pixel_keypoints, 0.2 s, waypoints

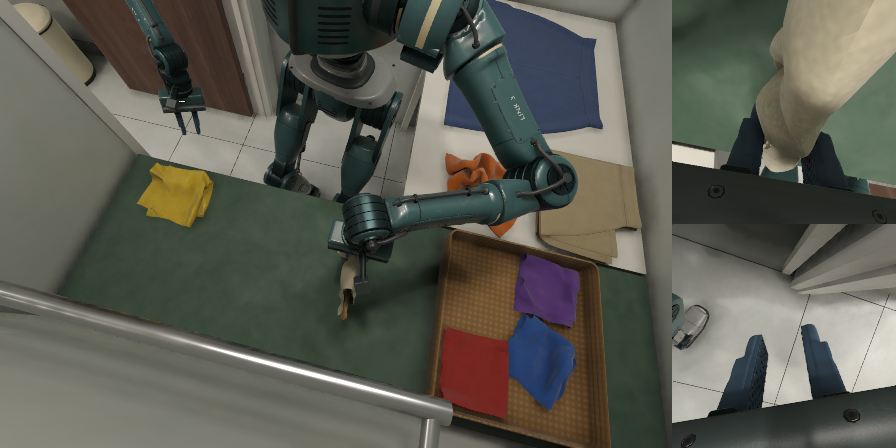R -442 -288 938, -13 62 78, -94 18 -30, 29. L 45 62 639, 1 33 94, -97 -24 9, 26. Base. Camera 1530, 5 -36 -93

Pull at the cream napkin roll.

R345302500 L500517503495538503513545501 B500500500
